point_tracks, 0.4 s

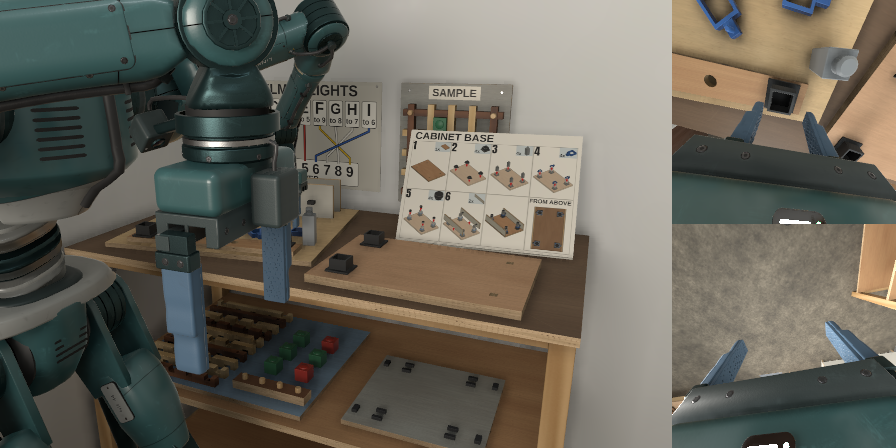R -72 69 433, 0 96 29, 37 -27 89, 110. L -124 -8 1338, 0 96 28, 96 8 -27, 56. Base. Camera 462, 0 -96 -29
0: (229.4, 156.3, 0.398)
1: (186.4, 355.7, 0.375)
2: (278.2, 283.7, 0.491)
10: (280.0, 168.8, 1.304)
11: (296.7, 221.1, 1.328)
12: (266.1, 218.5, 1.348)
base: (0.000, 0.000, 0.000)

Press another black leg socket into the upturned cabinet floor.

0: (229.4, 156.6, 0.398)
1: (186.2, 356.1, 0.375)
2: (278.1, 284.0, 0.490)
10: (277.8, 168.7, 1.308)
11: (294.5, 220.8, 1.333)
12: (264.0, 218.1, 1.353)
